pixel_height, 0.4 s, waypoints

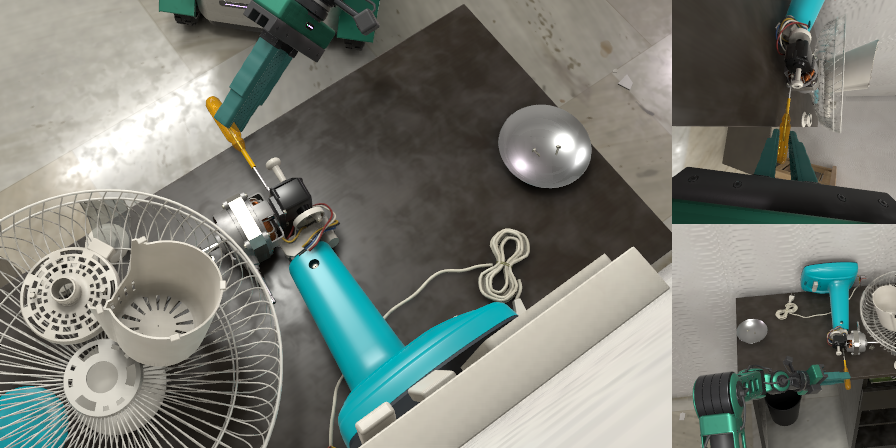R -138 868 468, -56 45 -70, -42 -88 -23, 17. Camera 901, 0 94 35, 100 0 0

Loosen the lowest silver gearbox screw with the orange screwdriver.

R229117037539500432491
